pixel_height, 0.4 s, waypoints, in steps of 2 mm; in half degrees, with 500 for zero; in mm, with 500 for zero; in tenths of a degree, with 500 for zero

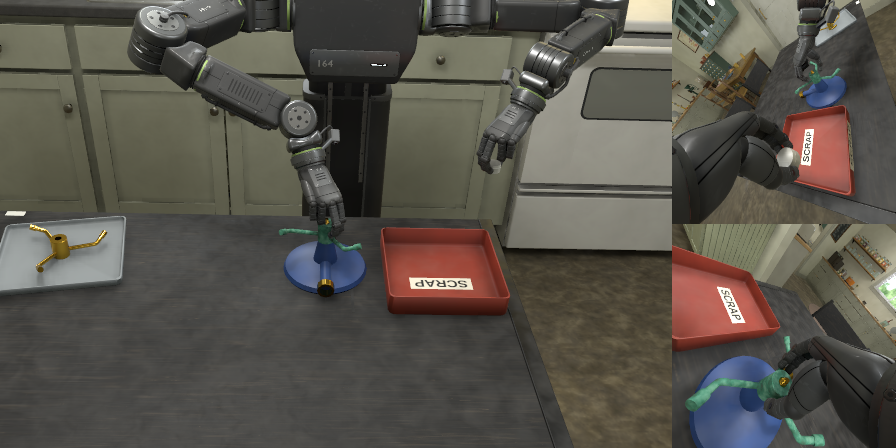R 10 752 1108, 0 100 0, 51 0 -86, 42, tips 13 12 104, 20 67 105, 5 66 105, -8 34 56, -18 33 50. L 318 641 1164, 0 100 0, 75 0 66, 20, tips 12 -23 104, 20 -56 105, 5 -57 105, -9 -36 47, -18 -35 43. Base. Camera 1608, 2 56 83, 100 -4 0

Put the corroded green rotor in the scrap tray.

R326224428500500500482t500509500i500490500m500491500r499500499l500499499 L492163484500500500485t501490498i500503499m501507498r500500500l500500500
